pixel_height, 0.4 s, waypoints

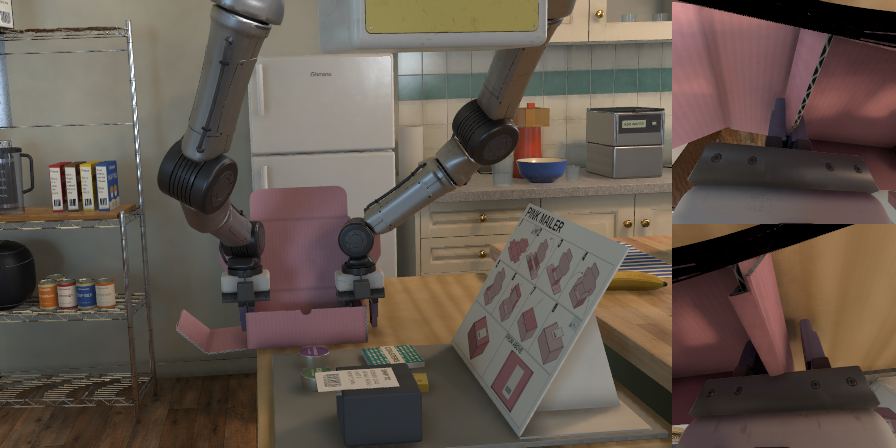R 37 482 1619, 3 100 0, 100 -3 9, 38. L -192 474 1598, 0 100 0, 100 0 9, 3. Base. Camera 506, -1 17 99, 100 3 0

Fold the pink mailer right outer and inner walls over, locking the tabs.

R362324015502501487500 L246323029500500500497 B500500500
